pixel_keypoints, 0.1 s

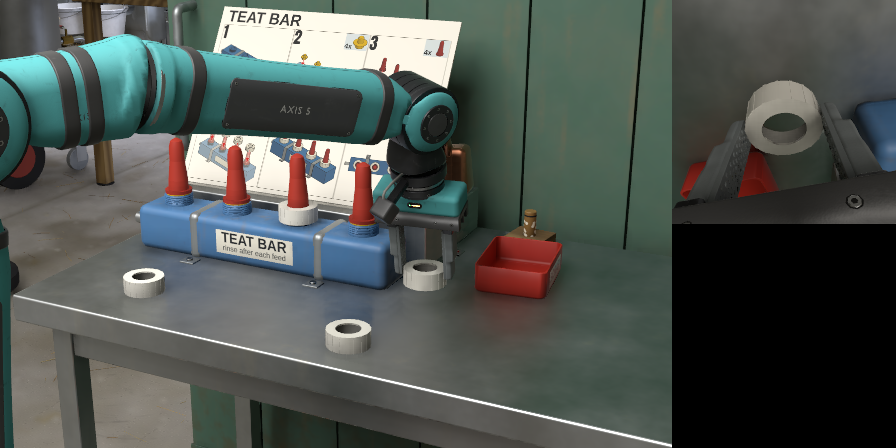R 116 54 1432, 10 84 53, -93 -11 34, 55. Camera 583, -1 -95 -32

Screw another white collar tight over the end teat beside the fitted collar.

R592373488612493501561496479
